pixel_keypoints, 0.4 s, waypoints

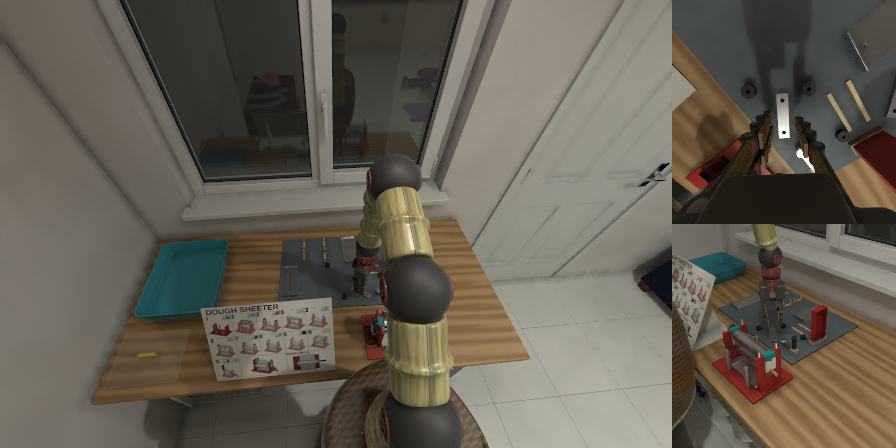R 109 263 1147, -1 67 74, 48 -65 59, 36. Base. Camera 1089, 0 -67 -74

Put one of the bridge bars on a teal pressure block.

R526575522521604520526589520 B500500500
